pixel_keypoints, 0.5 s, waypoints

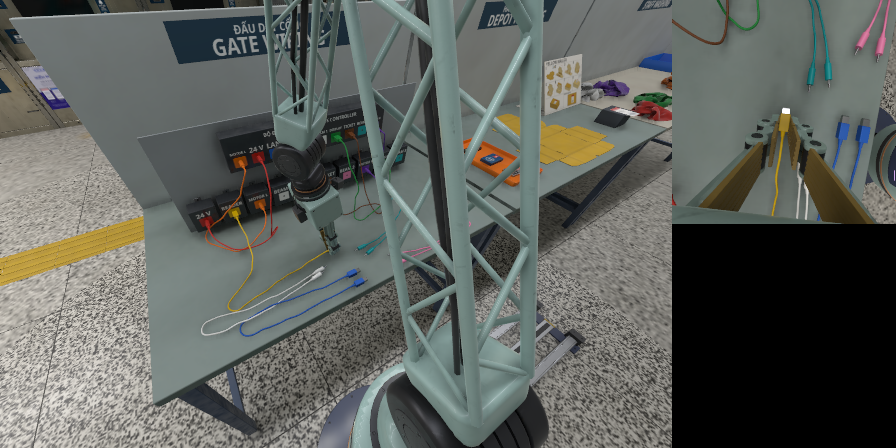R -14 65 777, 18 62 76, 54 59 -60, 15. Base. Head -29 44. Camera 630, 0 -71 -70

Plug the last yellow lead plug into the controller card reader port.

R484436379487479395493482412 B500500500
